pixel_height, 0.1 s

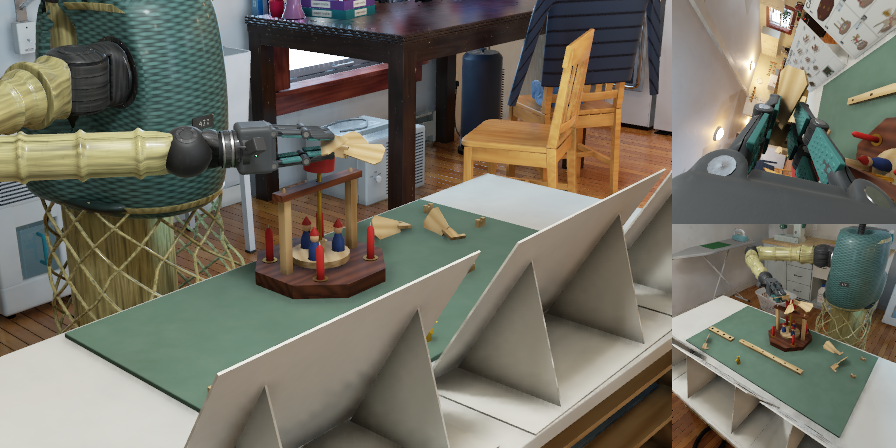R -33 429 1597, 97 2 25, -2 100 0, 21. Base. Camera 702, -1 34 94, 100 2 0

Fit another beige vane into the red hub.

R319144269500500500492
